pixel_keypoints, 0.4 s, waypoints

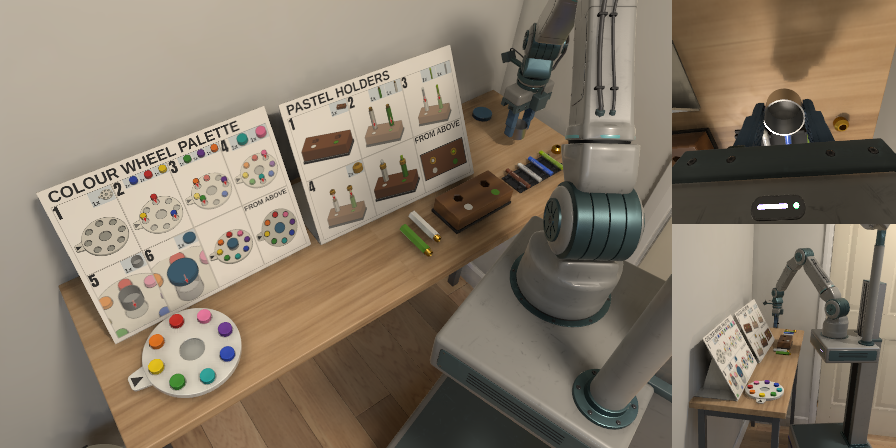R 434 -231 1323, -1 67 74, 84 -39 37, 42. Base. Camera 893, 0 -67 -74

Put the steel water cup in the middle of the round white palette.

R690284480668354482684344480 B500500500
